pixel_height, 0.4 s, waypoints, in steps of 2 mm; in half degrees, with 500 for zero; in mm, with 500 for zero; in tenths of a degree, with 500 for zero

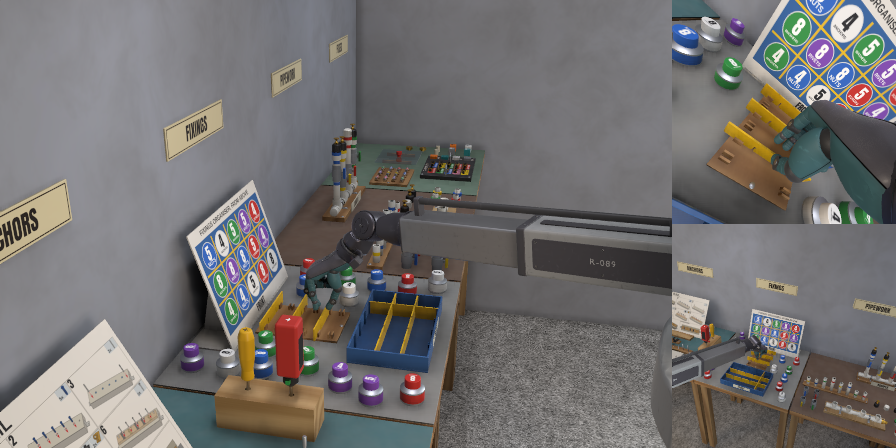R -37 780 1480, 0 100 0, -97 0 24, 14, tips 15 33 122, 24 62 123, 6 62 123, -9 32 78, -18 32 70. Base. Camera 1639, 0 36 93, 100 1 0

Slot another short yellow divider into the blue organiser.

R322312418500500500501t500500500i500500500m500499500r500500499l500500500 B500500500
